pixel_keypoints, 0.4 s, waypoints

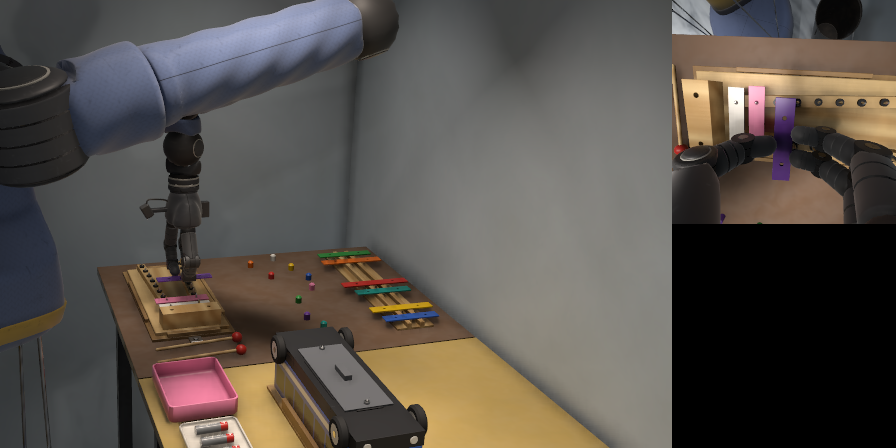R -303 106 1766, -4 97 25, -37 -24 90, 15, tips 0 -20 159, 15 17 161, -15 17 160. Base. Camera 719, 6 -95 -31

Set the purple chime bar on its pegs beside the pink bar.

R342511494343600498342595491t500510495i500492496m500493496 B500500500
